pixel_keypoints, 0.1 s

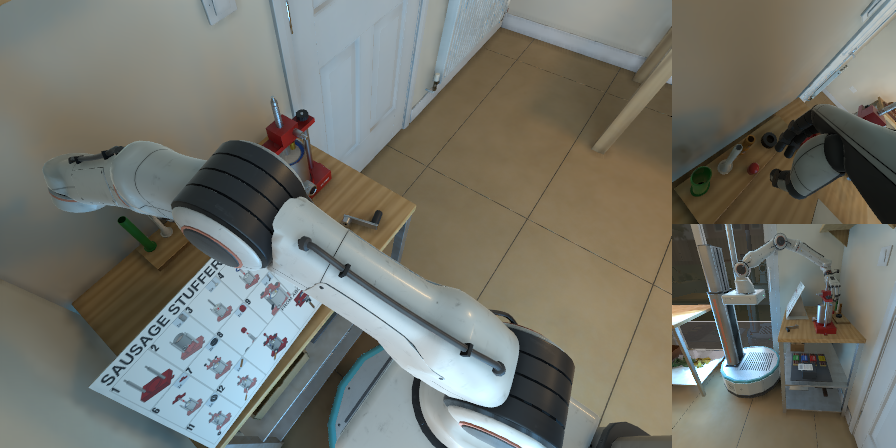R -387 -41 875, 2 54 84, 35 -79 50, 32, tips 21 40 176, 34 93 178, 9 93 178, -14 57 94, -30 56 85. Base. Camera 1614, -5 -51 -86

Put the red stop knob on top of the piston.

R320442544337495544346474538t500500500i500499500m500500500r500500500l500500500 B500500500
